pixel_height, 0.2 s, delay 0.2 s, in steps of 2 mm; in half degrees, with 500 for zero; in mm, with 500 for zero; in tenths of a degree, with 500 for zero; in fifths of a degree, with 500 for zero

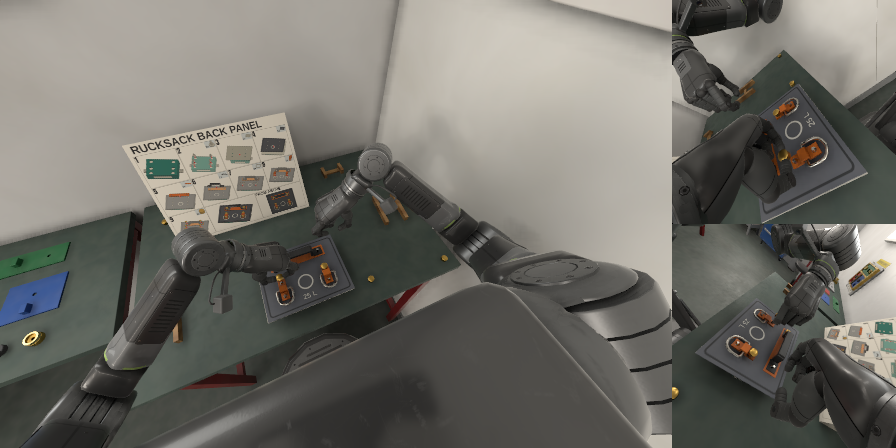R -8 508 327, 0 100 0, -93 0 -37, 15, tips 17 26 106, 17 68 108, 6 43 74, -10 40 66, -22 39 60. L -143 549 215, 0 100 0, -92 0 -39, 5, tips 18 -32 106, 18 -60 108, 6 -44 66, -10 -42 59, -21 -41 54. Base. Head -23 55. Camera 1465, 0 82 57, 100 0 0

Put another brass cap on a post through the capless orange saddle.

R332231479500500500499t500500500i500500500m500500500r500500500l500500500 L280278454500500498497t500499499i501504498m500500500r500500500l500500500 B500500500
